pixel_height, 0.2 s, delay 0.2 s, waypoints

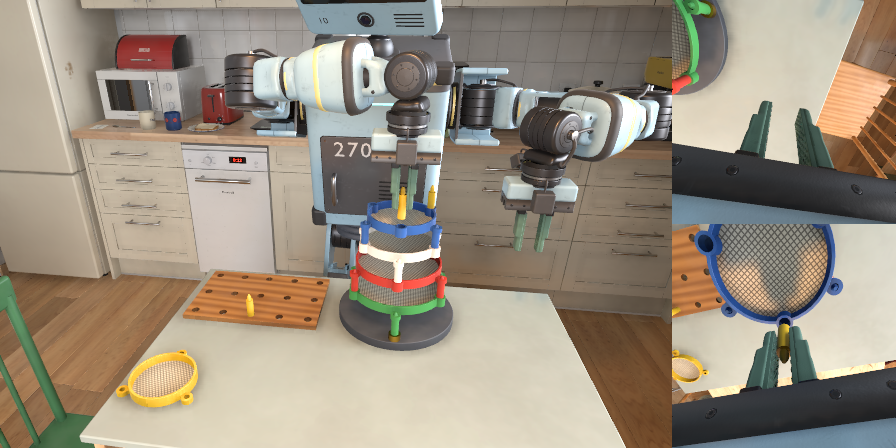R 114 284 718, 0 100 0, 99 0 -13, 13. L 350 372 729, 0 100 0, 99 0 -15, 26. Base. Camera 673, 0 41 91, 100 0 0

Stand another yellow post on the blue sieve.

R401202386500500499487 L527243302500501500500 B500500500
